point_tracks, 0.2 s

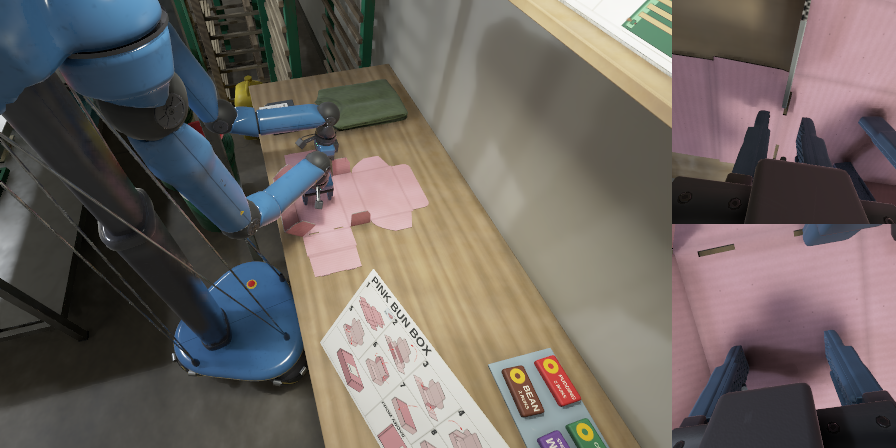R -65 -91 1249, -5 37 93, 97 -21 14, 74. L -50 -201 1286, -11 62 78, 26 78 -58, 28. Base. Camera 970, -1 -59 -81
0: (316.4, 180.3, 1.138)
1: (302.9, 199.7, 1.243)
2: (329.4, 194.2, 1.256)
10: (323.9, 140.0, 1.192)
11: (322.5, 171.4, 1.272)
12: (319.4, 162.2, 1.299)
base: (0.000, 0.000, 0.000)

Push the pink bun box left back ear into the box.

0: (316.1, 182.5, 1.145)
1: (302.6, 201.7, 1.249)
2: (329.2, 196.1, 1.263)
10: (337.3, 137.7, 1.201)
11: (333.8, 169.1, 1.279)
12: (330.4, 160.0, 1.307)
